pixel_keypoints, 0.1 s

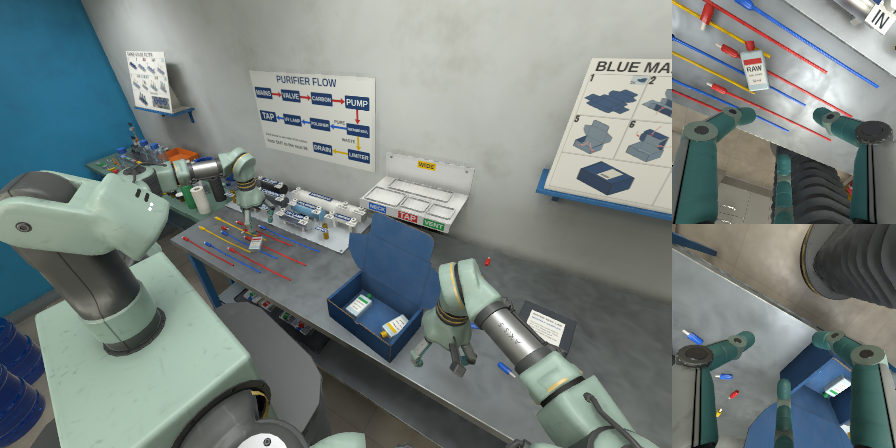R 222 285 672, 2 77 64, -83 -35 44, 74, tips 0 -46 147, 39 22 147, -39 22 147. L -284 -3 1095, 7 80 60, 92 -28 27, 73, tips 0 45 146, 39 -22 147, -38 -22 146. Base. Camera 784, -8 -80 -59

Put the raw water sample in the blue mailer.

R610645500620708498577672502t500500500i500500500m500500500 L403455552426493537398498559t500500500i500500500m500500500 B500500500
